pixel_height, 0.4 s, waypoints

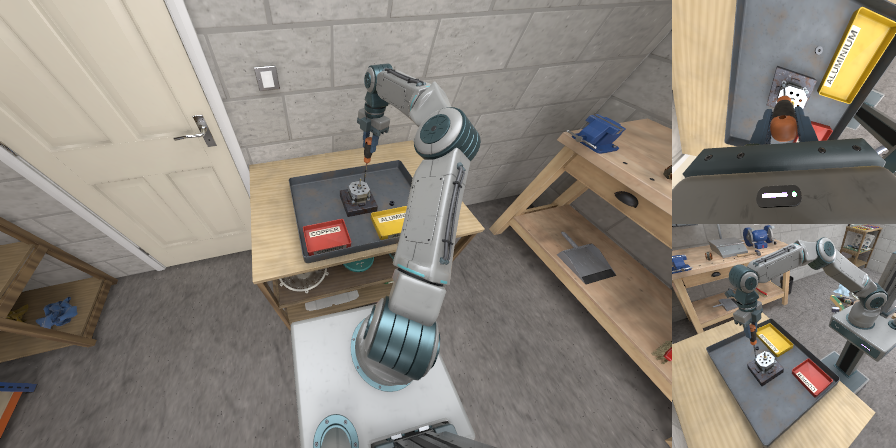R 125 485 737, -1 100 -1, 60 0 -80, 31. Base. Camera 756, 0 79 61, 100 0 0

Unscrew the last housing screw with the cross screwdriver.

R369146271499610499469 B500500500
